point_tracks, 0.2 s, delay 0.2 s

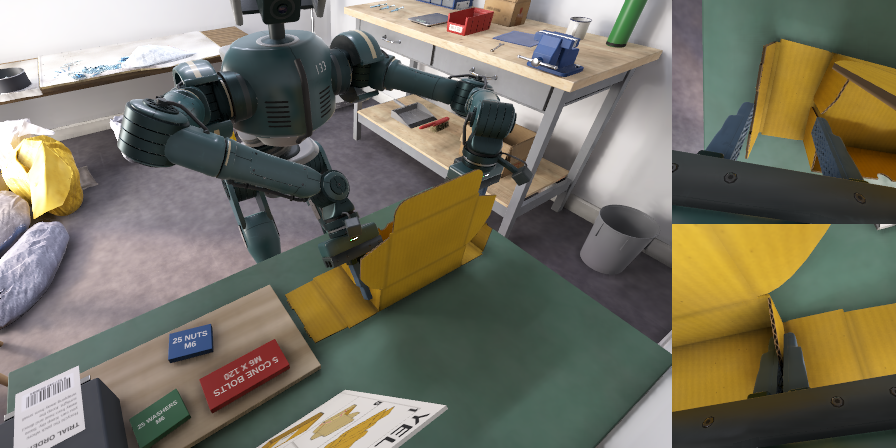R 63 129 690, 37 93 5, -85 36 -39, 2. L 269 -24 775, -4 77 64, -85 31 -43, 61. Base. Camera 580, -1 -74 -67
0: (345.1, 232.2, 0.684)
1: (373.0, 288.2, 0.694)
2: (363.4, 293.2, 0.686)
10: (477.2, 162.5, 0.699)
11: (447.3, 217.4, 0.758)
12: (473.8, 206.1, 0.793)
base: (0.000, 0.000, 0.000)

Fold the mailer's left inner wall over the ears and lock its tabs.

0: (345.4, 233.4, 0.687)
1: (373.2, 289.2, 0.697)
2: (364.6, 293.9, 0.689)
10: (501.9, 151.2, 0.725)
11: (474.5, 202.9, 0.785)
12: (483.2, 200.6, 0.800)
